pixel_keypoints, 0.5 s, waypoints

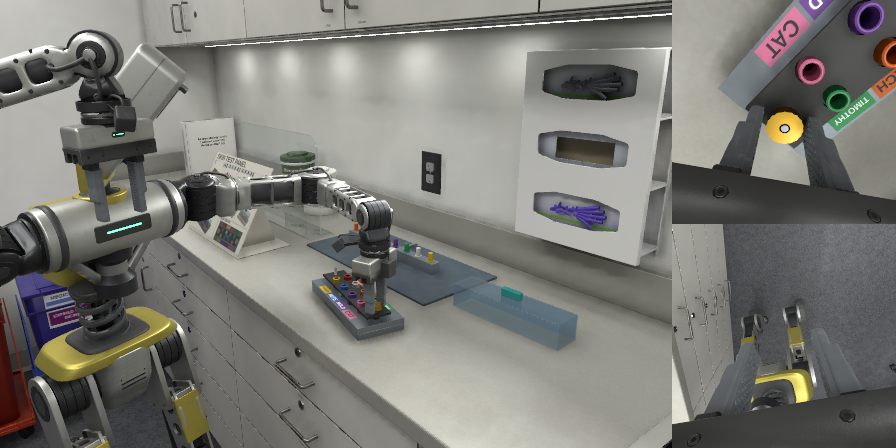R -306 -23 770, 4 95 31, -63 26 -73, 47. L 88 179 1202, 4 95 31, 59 -27 76, 36. Base. Camera 610, -4 -95 -31

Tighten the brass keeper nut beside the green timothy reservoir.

R272348500 L537543500533611503544626497 B500500500
